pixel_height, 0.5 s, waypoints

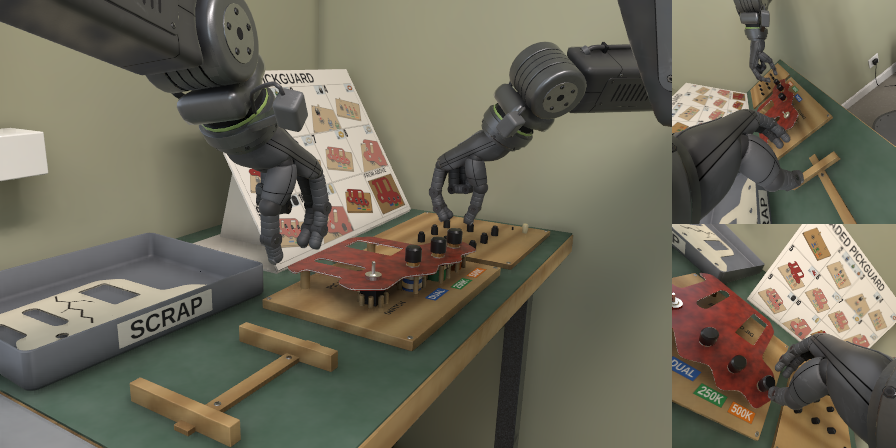R 163 198 778, 0 100 0, -78 0 63, 20, tips 13 23 104, 20 56 105, 5 56 105, -8 34 55, -18 34 49. L -38 164 532, 0 100 0, -52 0 -85, 40, tips 13 -13 104, 20 -66 105, 6 -65 105, -8 -34 56, -18 -33 50. Base. Camera 273, 0 26 96, 100 -1 0

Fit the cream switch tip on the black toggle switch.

R513191075500507500499t500500500i500500500m500500500r500500500l500500500 L293242108500500500499t500500500i500501500m500499500r499500500l500500500 B500500500
